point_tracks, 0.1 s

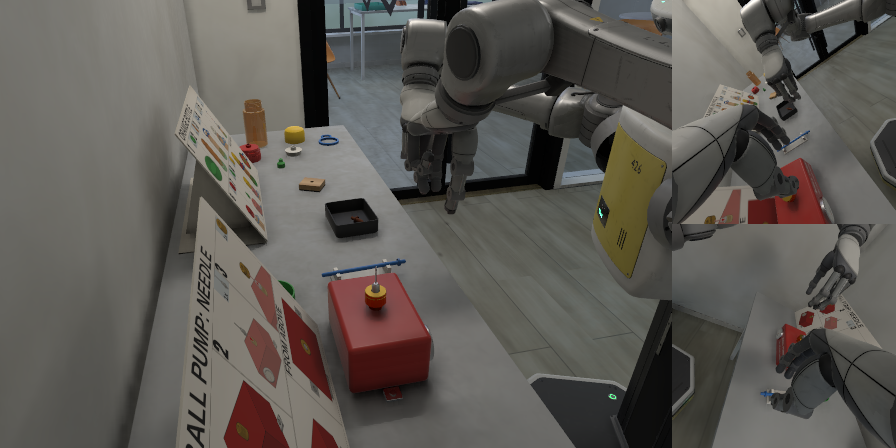R 162 -103 886, 3 87 49, -17 48 -86, 30, tips 15 27 134, 26 73 135, 7 74 136, -11 44 71. L 143 -43 652, 3 88 48, 28 45 -85, 50, tips 13 -18 134, 25 -84 136, 7 -84 135, -11 -43 71. Base. Camera 546, -3 -88 -48
0: (427.0, 102.5, 0.827)
1: (422.9, 162.0, 0.907)
2: (422.4, 172.4, 0.864)
3: (0.015, 0.027, 0.134)
4: (0.026, 0.073, 0.135)
5: (0.007, 0.074, 0.136)
6: (-0.011, 0.044, 0.071)
10: (447.2, 103.3, 0.594)
11: (452.9, 201.9, 0.622)
12: (428.9, 181.3, 0.681)
13: (0.013, -0.018, 0.134)
14: (0.025, -0.084, 0.136)
15: (0.007, -0.084, 0.135)
16: (-0.011, -0.043, 0.071)
base: (0.000, 0.000, 0.000)

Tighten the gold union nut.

done
